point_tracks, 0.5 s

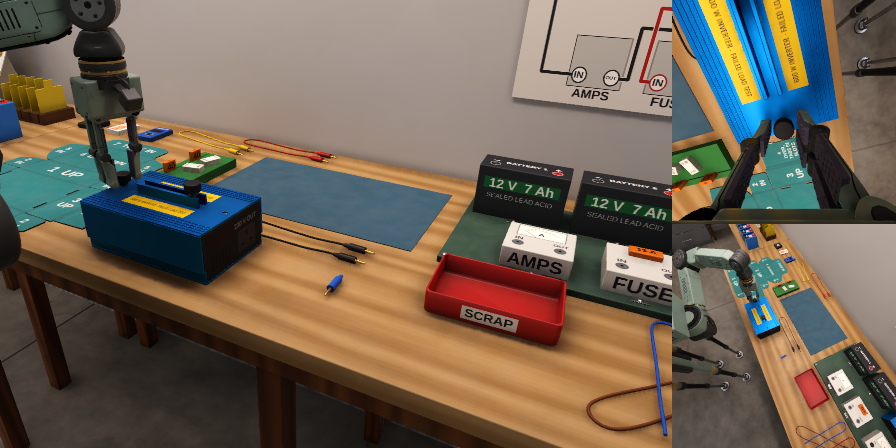R -343 -86 805, -3 89 45, -68 31 -66, 32. Base. Camera 1209, 3 -89 -45
0: (107.2, 93.8, 0.750)
1: (135.7, 165.5, 0.822)
2: (104.5, 173.4, 0.788)
base: (0.000, 0.000, 0.000)

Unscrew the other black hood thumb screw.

0: (107.2, 93.7, 0.750)
1: (133.5, 171.9, 0.797)
2: (107.9, 166.8, 0.813)
